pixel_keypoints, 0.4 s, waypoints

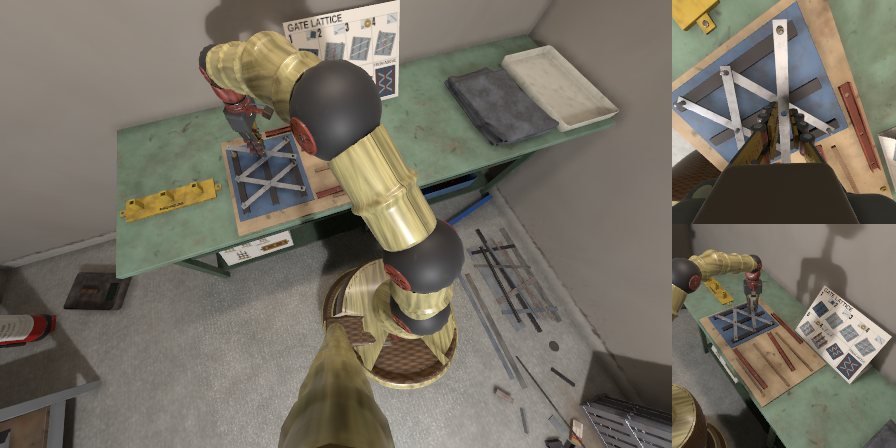R -261 -258 766, 1 35 94, 15 -93 34, 18. Base. Camera 714, 1 -36 -93

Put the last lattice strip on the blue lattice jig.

R411351518423395518425385513 B500500500
